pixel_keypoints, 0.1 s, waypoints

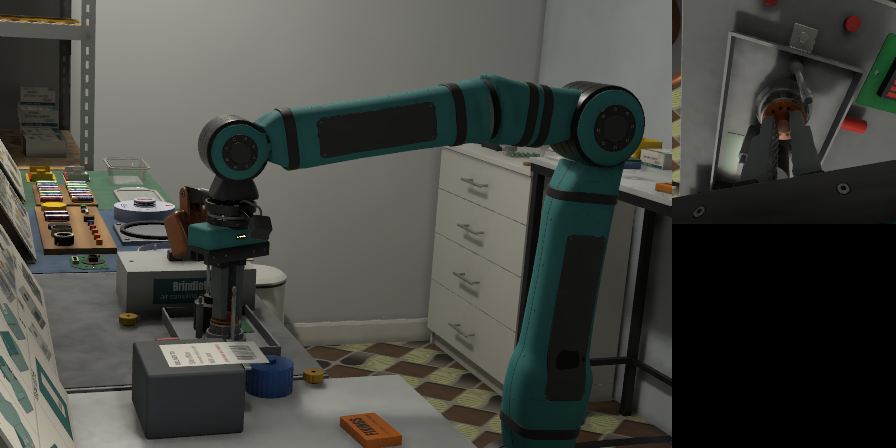R -152 117 1416, -7 98 20, -68 10 -73, 12. Base. Camera 465, 6 -98 -20

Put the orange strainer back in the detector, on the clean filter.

R394501500396625497384629503 B500501500
